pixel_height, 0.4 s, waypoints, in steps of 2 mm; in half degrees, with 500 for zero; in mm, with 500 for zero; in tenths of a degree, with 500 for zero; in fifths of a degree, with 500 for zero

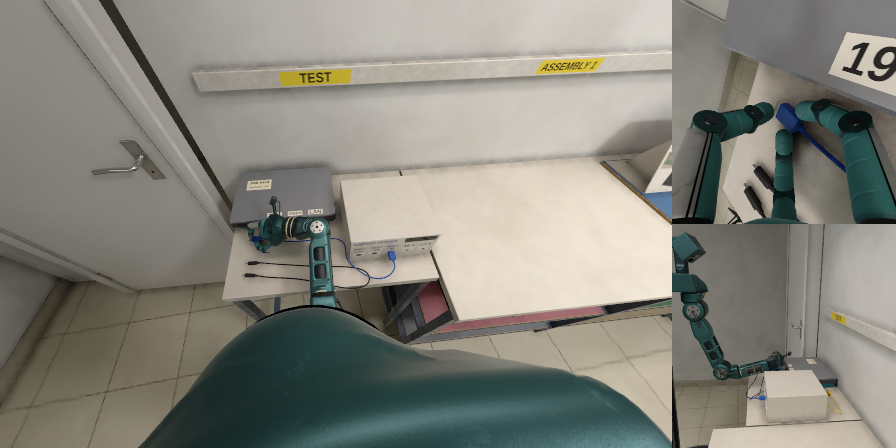R -265 644 394, -73 67 15, 66 74 -9, 25, tips 0 -20 152, 19 11 153, -18 10 153. Base. Head -17 55. Camera 1467, 0 82 57, 100 0 0

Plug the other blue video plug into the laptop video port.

R257237410497500501493t500505500i498499500m502499500 B500500500 E501500
